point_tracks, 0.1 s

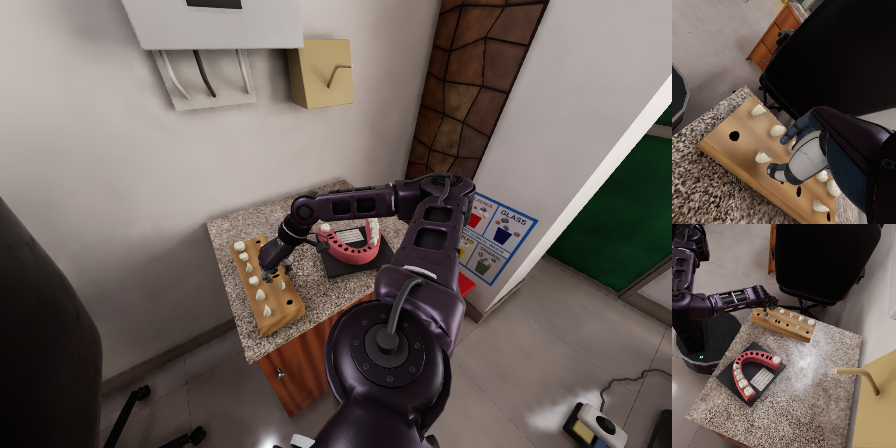R -141 129 557, -5 69 72, -85 35 -39, 18, tips 12 18 104, 13 61 106, 6 37 62, -8 34 56, -18 33 50. Base. Head -69 39. Camera 542, 0 -78 -63
0: (270.5, 244.9, 0.470)
1: (285.4, 271.4, 0.565)
2: (270.7, 278.1, 0.550)
3: (0.012, 0.018, 0.104)
4: (0.013, 0.061, 0.106)
5: (0.006, 0.037, 0.062)
6: (-0.008, 0.034, 0.056)
7: (-0.018, 0.033, 0.050)
base: (0.000, 0.000, 0.000)
head: (-1.197, 0.679)

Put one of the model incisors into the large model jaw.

0: (271.0, 247.7, 0.475)
1: (285.7, 273.5, 0.570)
2: (271.3, 280.2, 0.555)
4: (0.013, 0.061, 0.105)
7: (-0.017, 0.032, 0.050)
